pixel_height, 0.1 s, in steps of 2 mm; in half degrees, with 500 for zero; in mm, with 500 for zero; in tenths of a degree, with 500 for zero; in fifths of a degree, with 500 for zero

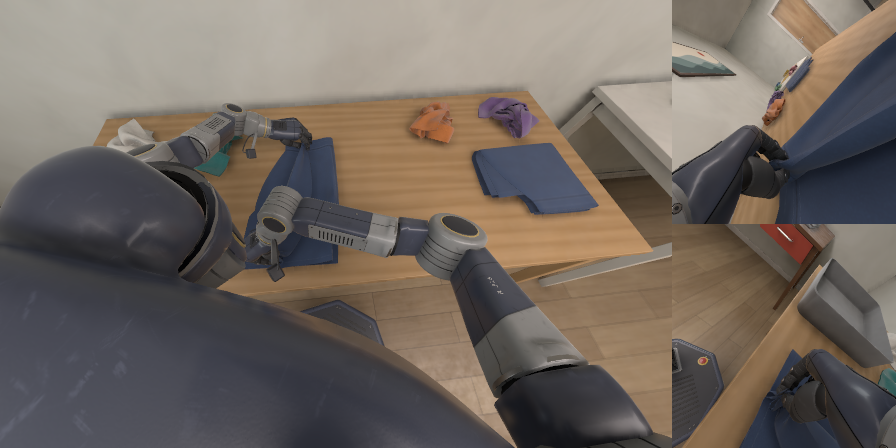R -166 575 181, 20 98 2, -97 20 -10, 0, tips 5 47 121, 17 55 125, 4 63 127, -13 54 123, -28 54 109. L -113 586 600, 38 89 24, -92 40 -2, 0, tips 11 -46 122, 20 -58 126, 4 -60 126, -13 -51 122, -28 -53 109. Base. Head 29 63. Camera 1421, 0 89 45, 100 0 0

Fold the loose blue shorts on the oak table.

R274261418500500502500t514527484i502482492m501485493r500498499l500500500 L303147415498500503500t509472484i500522490m501513494r500500500l500500500 B500500500
